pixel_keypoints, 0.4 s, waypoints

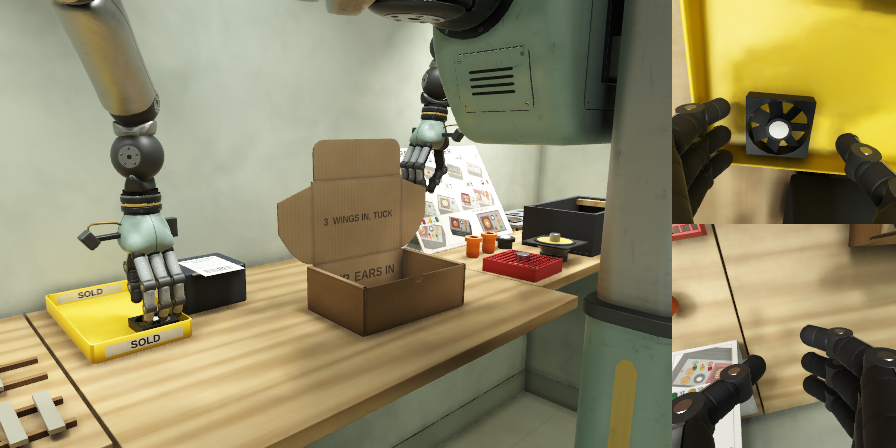R 204 -90 1167, -12 99 10, -79 -4 -61, 27, tips 0 -24 145, 23 21 146, 0 21 146, -23 22 147. L -301 125 812, 0 98 19, -68 -14 72, 83, tips 0 51 145, 23 -49 147, 0 -50 147, -23 -49 146. Base. Camera 321, 0 -98 -19

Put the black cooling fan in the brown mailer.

R594363500594442501579439498t500500500i500500500m500500500r500500500 L309532505302626507329653504t500500500i500499500m500500500r500500500 B500500500
